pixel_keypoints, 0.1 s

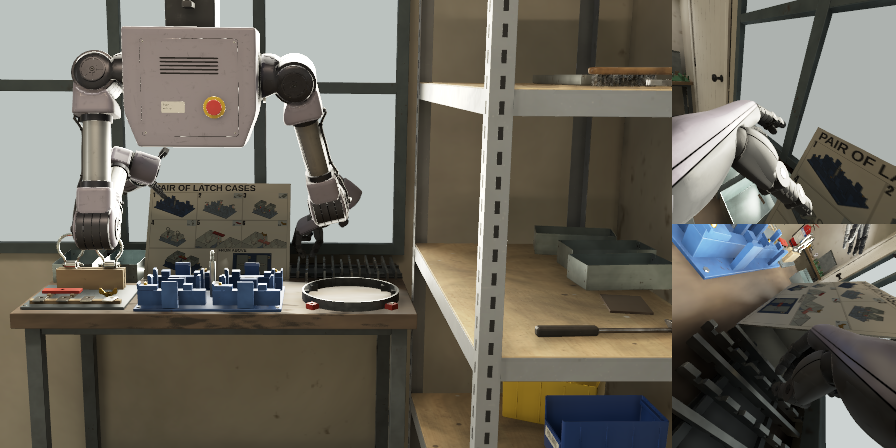R -85 87 2439, -7 86 50, -100 -3 -8, 10, tips 15 34 124, 22 60 125, 5 60 125, -11 40 66, -27 37 60. L -538 -98 2312, 21 47 86, 88 30 -38, 96, tips 15 12 123, 26 -105 124, 5 -106 125, -16 -106 122, -40 -102 103. Base. Camera 589, 1 -98 -18

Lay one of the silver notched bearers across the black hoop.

R473494501t500500500i500499500m500500500r500500500l500500500 L293418501 B500500500
